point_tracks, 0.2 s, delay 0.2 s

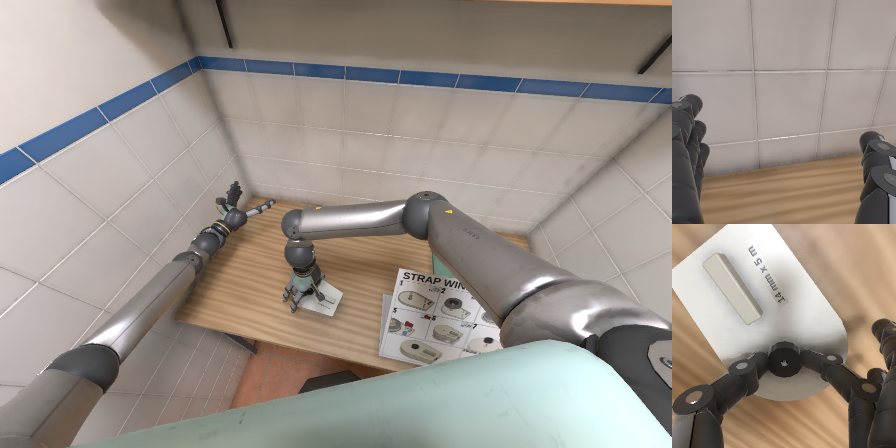R -87 217 743, 2 63 78, -79 49 -38, 22, tips 0 -20 144, 23 78 144, 0 19 146, -23 81 144. L -297 -101 807, 42 -72 55, 91 36 -22, 126, tips 0 76 145, 23 -74 147, 0 -74 147, -23 -74 147. Camera 765, 0 -63 -77
0: (304.4, 271.9, 0.650)
1: (314.1, 284.8, 0.751)
2: (303.6, 292.3, 0.735)
3: (0.000, -0.020, 0.144)
4: (0.023, 0.078, 0.144)
5: (0.000, 0.019, 0.146)
6: (-0.023, 0.081, 0.144)
10: (229.8, 218.5, 0.740)
11: (269.6, 201.9, 0.790)
12: (236.2, 188.3, 0.823)
13: (0.000, 0.076, 0.145)
14: (0.023, -0.074, 0.147)
15: (0.000, -0.074, 0.147)
16: (-0.023, -0.074, 0.147)

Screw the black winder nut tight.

0: (304.2, 270.9, 0.646)
1: (314.2, 284.0, 0.747)
2: (303.3, 291.7, 0.731)
3: (0.000, -0.021, 0.144)
5: (0.000, 0.021, 0.146)
6: (-0.023, 0.080, 0.144)
10: (229.8, 218.5, 0.740)
11: (269.6, 201.9, 0.791)
12: (236.2, 188.3, 0.823)
